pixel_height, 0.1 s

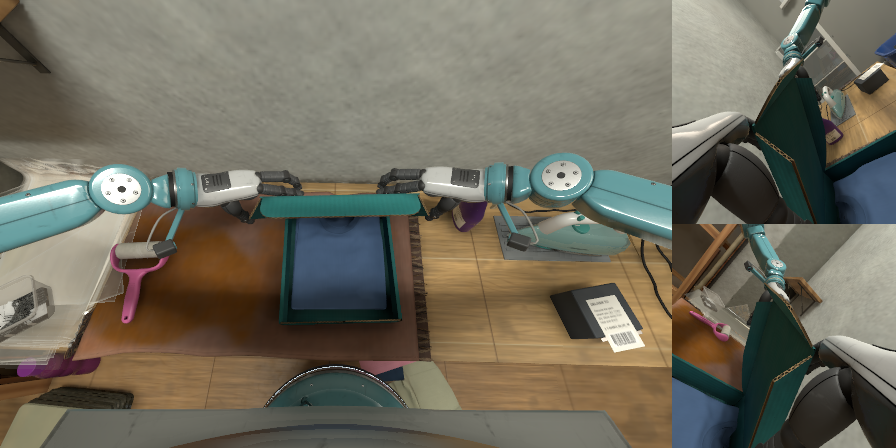R 137 444 251, -42 90 13, -86 -44 26, 96, tips 15 -13 123, 20 106 124, 4 106 125. L -122 444 245, 41 90 15, -85 44 -30, 96, tips 15 12 123, 21 -106 124, 4 -106 125. Base. Head 0 65. Camera 725, 0 91 42, 100 0 0

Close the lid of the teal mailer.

R405215270500500500500t500500500i500500500m500500500 L273217270500500500500t501500501i500500500m500500500 E501500
